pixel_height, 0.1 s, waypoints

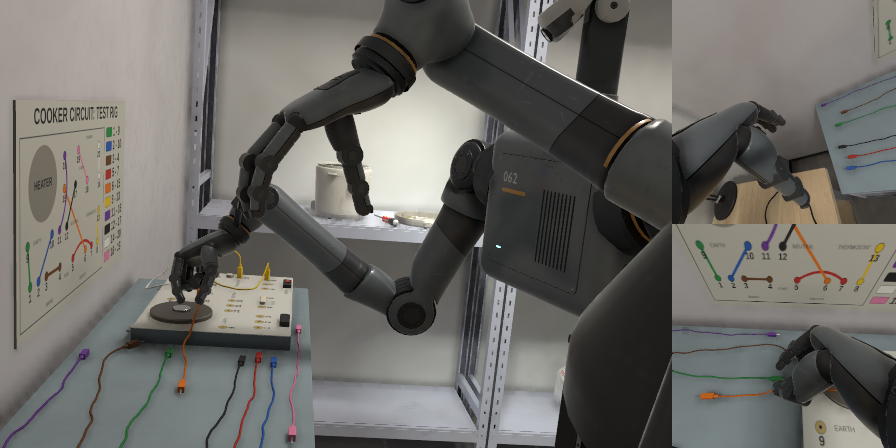R -235 361 1192, 2 83 -56, -97 15 19, 6, tips 16 30 123, 25 62 125, 6 44 74, -13 40 66. L -20 96 664, 0 100 0, 93 0 36, 96, tips 17 13 122, 29 -106 123, 6 -107 125, -18 -107 121. Base. Camera 468, 1 17 99, 100 -8 0

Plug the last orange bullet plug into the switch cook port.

R185323084495501500501t499501500i500500500m500500500r500501500 L307201372 B500500500
